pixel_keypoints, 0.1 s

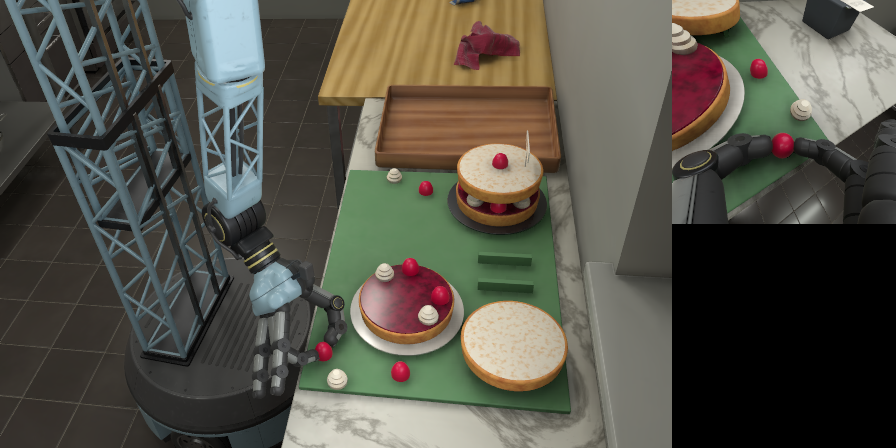R -21 218 1159, 54 84 4, -66 46 -59, 24, tips 0 -26 158, 30 122 159, 0 21 160, -30 125 157. Camera 955, -8 -74 -67

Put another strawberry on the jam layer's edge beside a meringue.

R448601500492681496481695504t500501498i500495504m500496497r500493506
